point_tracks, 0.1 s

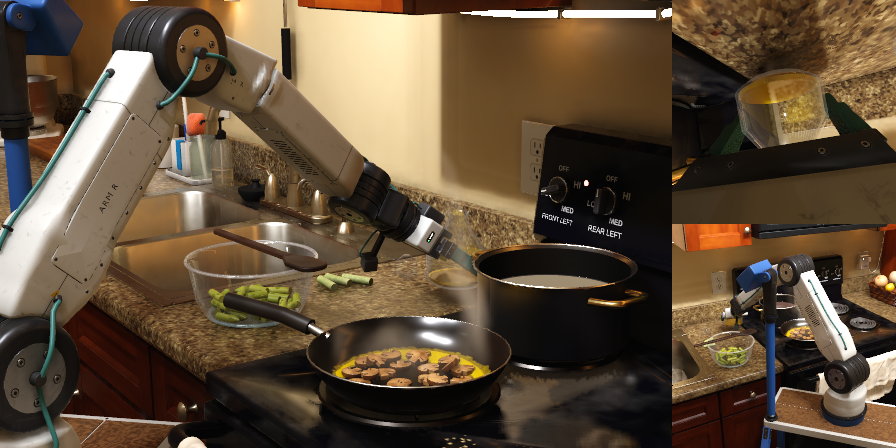R 201 60 1819, 74 49 46, -41 -21 89, 102. Camera 559, -2 -97 -24
0: (406.3, 223.9, 1.764)
1: (478.5, 269.3, 1.765)
2: (440.2, 251.3, 1.873)

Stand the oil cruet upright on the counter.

0: (409.9, 236.0, 1.769)
1: (480.2, 280.2, 1.776)
2: (444.3, 263.5, 1.875)
